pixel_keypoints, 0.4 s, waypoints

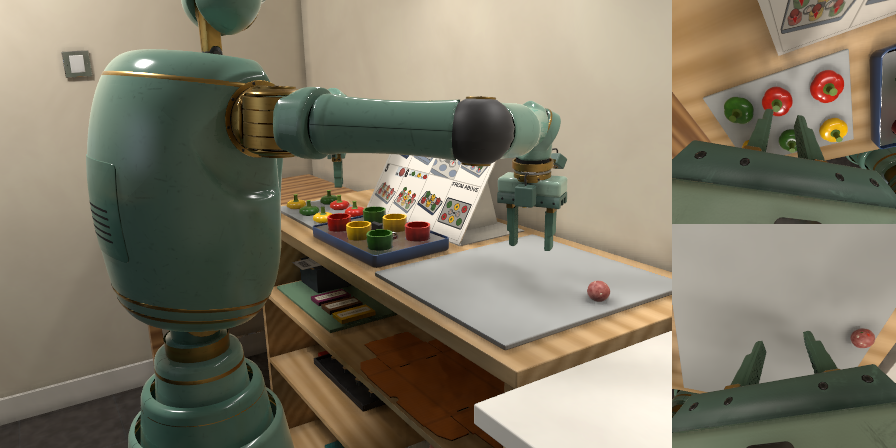R 357 31 1133, 8 95 31, 81 12 -57, 54. L 8 -117 1707, 5 96 27, -7 28 -96, 31. Base. Camera 1244, -6 -96 -27

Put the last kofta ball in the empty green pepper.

R750447426722545427770555421 L500371500 B500500500
